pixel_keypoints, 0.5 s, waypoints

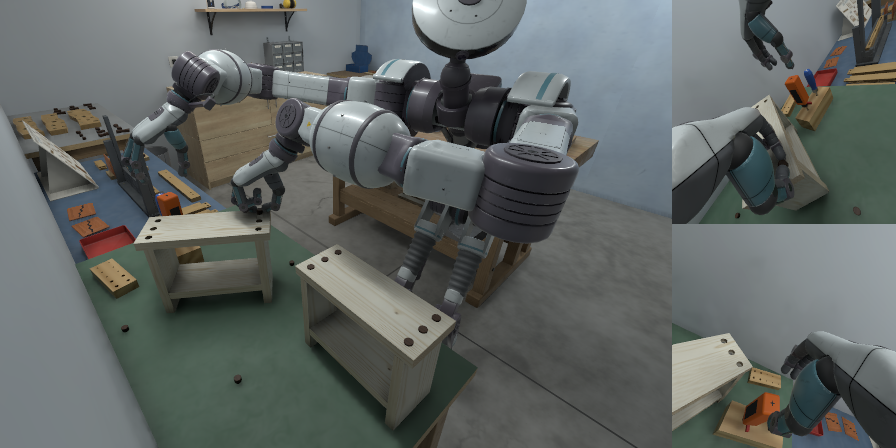R -436 -129 867, -9 83 55, -84 24 -49, 70, tips 21 13 153, 30 103 155, 6 103 155. L -189 -27 849, 1 85 53, 99 -8 12, 2, tips 24 -41 133, 27 -71 136, 9 -55 81. Base. Camera 646, 0 -85 -53

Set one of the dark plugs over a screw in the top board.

R318352500348418502305427498t500500500i500500500m500500500 L416418502425485501419485502t501499500i500502499m500500500 B500500500
